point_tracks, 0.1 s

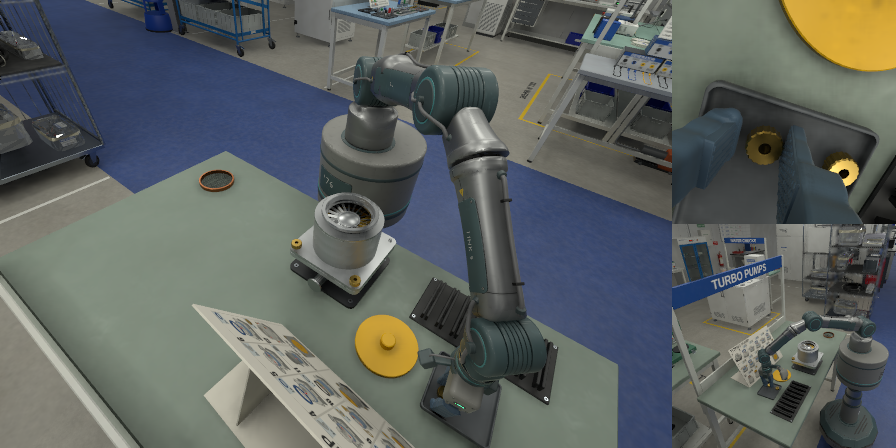R 216 319 610, -3 63 78, 48 -67 56, 32. Base. Camera 647, 10 -72 -69
0: (466.9, 368.9, 0.517)
1: (441.1, 398.1, 0.596)
2: (448.6, 372.5, 0.625)
base: (0.000, 0.000, 0.000)

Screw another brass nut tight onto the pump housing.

0: (467.2, 369.2, 0.516)
1: (443.7, 390.2, 0.604)
2: (446.6, 380.3, 0.615)
